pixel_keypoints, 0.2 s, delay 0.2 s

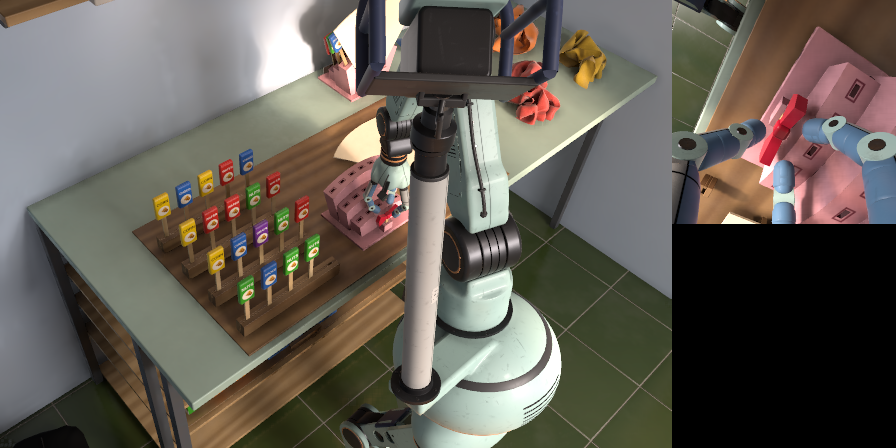R 122 -42 1642, -3 69 72, -69 -54 49, 34, tips 0 -25 147, 22 13 147, -22 12 147. Base. Camera 1242, 6 -68 -73

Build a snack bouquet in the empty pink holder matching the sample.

R555413498t500500500i500500500m500500500
